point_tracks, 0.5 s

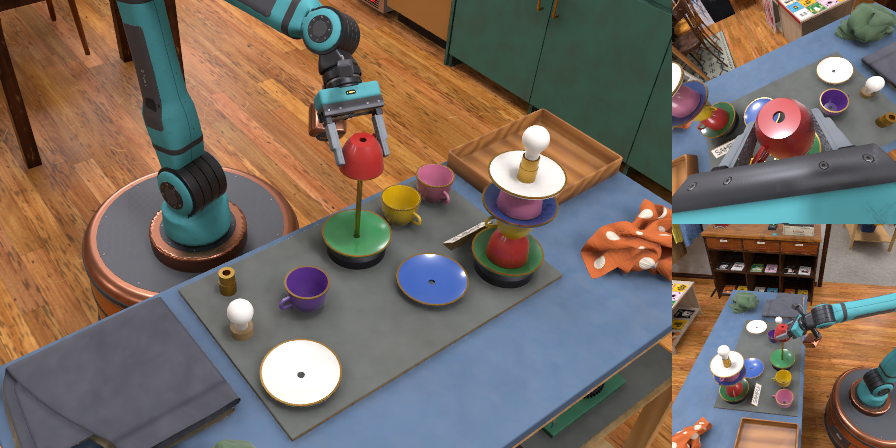R 46 -122 1302, 24 97 -8, -94 21 -27, 73. Camera 1022, 3 -74 -67
0: (344.3, 88.2, 1.312)
1: (385.5, 148.5, 1.315)
2: (336.1, 158.4, 1.290)

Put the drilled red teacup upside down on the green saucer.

0: (343.6, 98.3, 1.326)
1: (381.8, 158.5, 1.328)
2: (338.0, 167.5, 1.305)
